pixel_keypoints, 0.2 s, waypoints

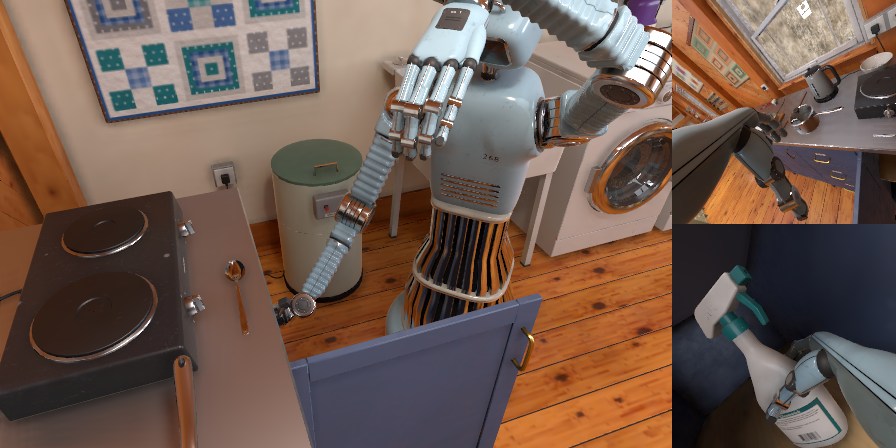R -304 311 1191, -38 75 -54, -92 -22 34, 57, tips 16 44 128, 24 116 128, 7 118 128, -11 118 123, -28 116 107. L 115 -132 633, 3 80 60, 46 -55 70, 108, tips 16 -23 126, 25 -155 127, 6 -155 127, -11 -156 122, -28 -156 103. Camera 1512, -3 -80 -60

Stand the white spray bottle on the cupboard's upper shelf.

R403622500389686502370676498t500505500i499494500m500497499r500498499l500499500 L595225505601335503569392506
